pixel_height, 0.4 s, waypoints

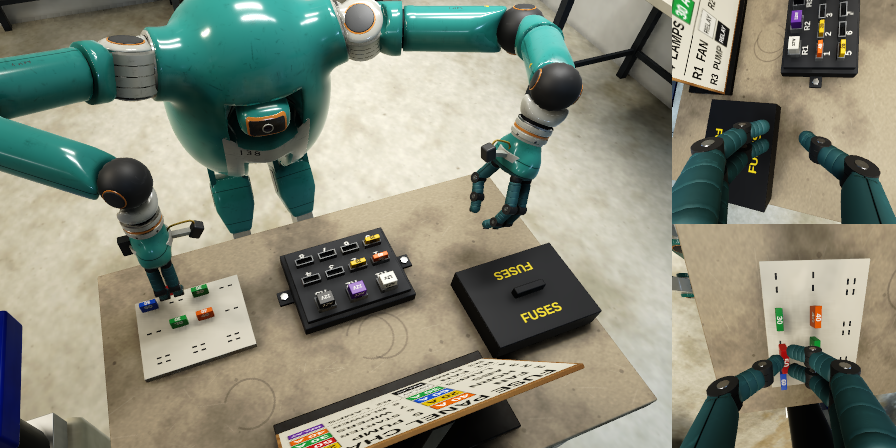R -277 741 439, 4 99 -10, 34 -10 -94, 2, tips 0 -8 144, 12 11 146, -12 11 146. L 273 665 543, -29 90 -33, -39 20 90, 32, tips 0 25 146, 12 -24 147, -12 -24 147. Base. Camera 814, 1 79 61, 100 -1 0

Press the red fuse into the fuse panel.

R217263097500500500498t500533477i500472484m500472485 L484212149500500500501t500500500i500500500m500500500 B500500500
